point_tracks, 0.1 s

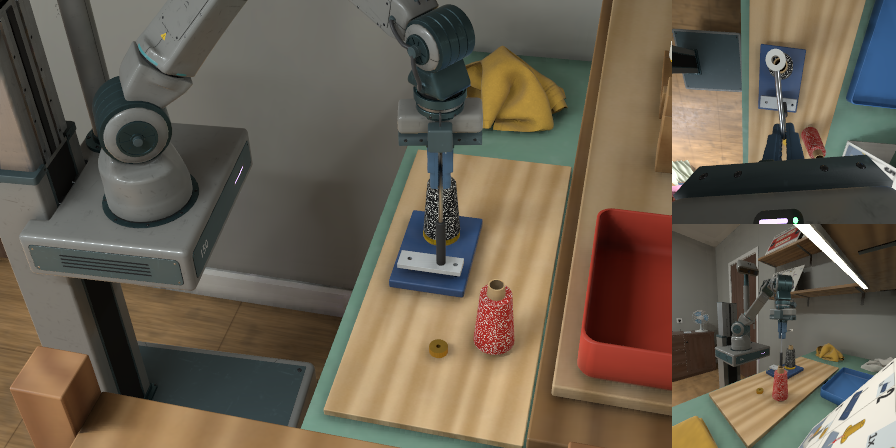R 146 -64 1409, 7 76 65, 99 0 -10, 6. Camera 1945, -7 -75 -65
0: (439.1, 105.9, 1.331)
1: (430.2, 177.3, 1.410)
2: (448.6, 177.1, 1.408)

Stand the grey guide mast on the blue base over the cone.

0: (439.2, 109.1, 1.334)
1: (432.3, 180.1, 1.413)
2: (446.6, 180.0, 1.411)
